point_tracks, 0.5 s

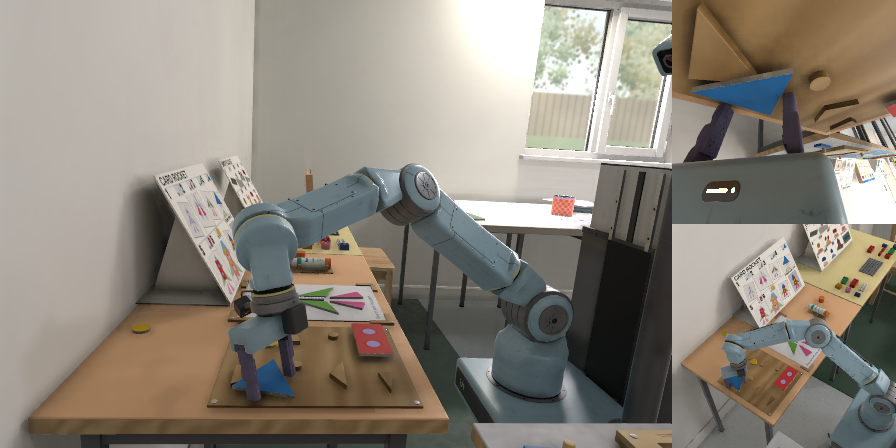R -73 210 629, 15 99 8, 55 -15 82, 62. Base. Camera 349, 6 -98 -19
0: (271.7, 287.2, 0.620)
1: (265.8, 380.3, 0.595)
2: (302.3, 356.3, 0.663)
base: (0.000, 0.000, 0.000)

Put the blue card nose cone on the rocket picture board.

0: (271.8, 287.3, 0.620)
1: (269.6, 377.9, 0.601)
2: (299.3, 358.4, 0.656)
